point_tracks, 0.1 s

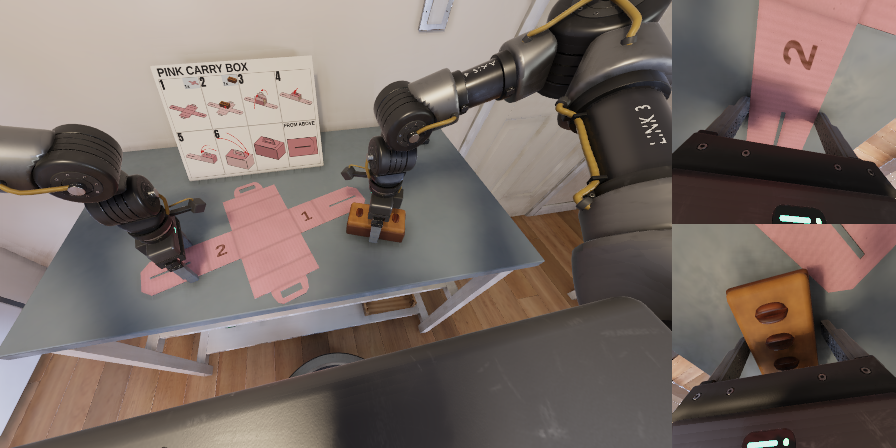R 104 -7 606, 0 60 80, 20 -79 59, 98. L -348 85 552, 0 60 80, 47 71 -52, 91. Camera 507, 0 -59 -80
0: (382.6, 187.1, 0.510)
1: (372.5, 239.1, 0.572)
2: (377.1, 203.7, 0.641)
10: (156.8, 229.8, 0.455)
11: (191.4, 278.5, 0.522)
12: (184.6, 241.3, 0.581)

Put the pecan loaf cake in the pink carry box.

0: (382.4, 187.3, 0.510)
1: (372.6, 238.7, 0.573)
2: (377.0, 204.2, 0.640)
10: (156.9, 229.8, 0.455)
11: (191.4, 278.2, 0.523)
12: (184.7, 241.5, 0.580)
